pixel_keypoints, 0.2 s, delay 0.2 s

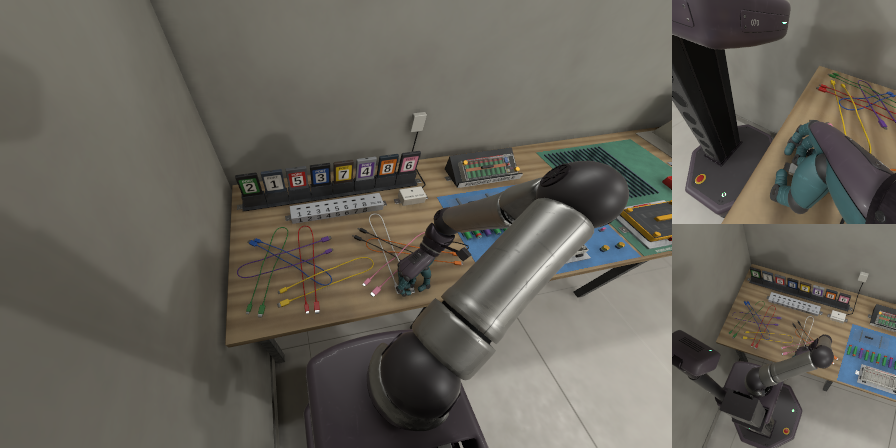R 232 207 800, 13 87 47, -95 24 -18, 12, tips 17 28 106, 18 66 107, 6 44 75, -10 40 66, -21 39 60. Base. Camera 766, 0 -61 -79

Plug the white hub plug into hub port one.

R574551518577597517571600519t501500500i500500500m500500500r500500500l500500501 B500500500
